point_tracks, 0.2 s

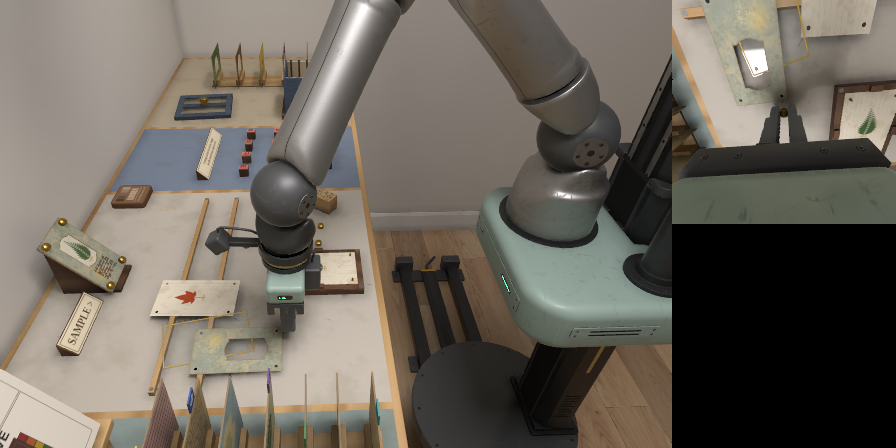R -70 138 691, -4 78 63, -5 -63 77, 10. Base. Camera 574, 1 -78 -63
0: (285.3, 257.3, 0.616)
1: (287.2, 325.5, 0.680)
2: (287.8, 309.2, 0.703)
base: (0.000, 0.000, 0.000)

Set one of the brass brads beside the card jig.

0: (292.1, 247.8, 0.641)
1: (295.2, 312.0, 0.709)
2: (295.4, 301.9, 0.724)
